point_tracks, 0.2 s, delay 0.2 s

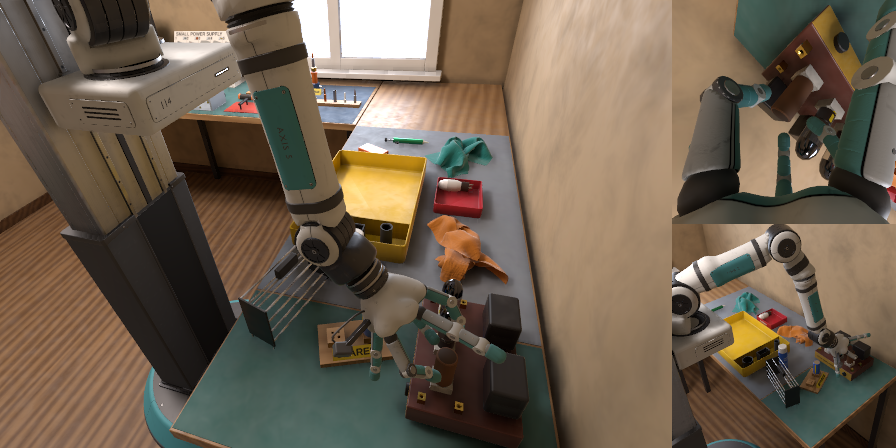R 156 195 549, 68 71 17, 43 -58 69, 63, tips 0 -38 147, 113 -37 129, 23 32 146, -24 33 146, -113 -36 129. Base. Camera 632, -6 -78 -62
0: (386.0, 297.5, 0.528)
1: (431.0, 374.5, 0.521)
2: (443.6, 329.6, 0.578)
3: (0.000, -0.038, 0.147)
4: (0.113, -0.037, 0.129)
5: (0.023, 0.032, 0.146)
6: (-0.024, 0.033, 0.146)
7: (-0.113, -0.036, 0.129)
base: (0.000, 0.000, 0.000)

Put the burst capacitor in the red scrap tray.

0: (392.3, 305.6, 0.533)
1: (438.2, 378.4, 0.529)
2: (448.4, 339.5, 0.579)
3: (0.000, -0.030, 0.147)
5: (0.020, 0.028, 0.146)
6: (-0.022, 0.029, 0.146)
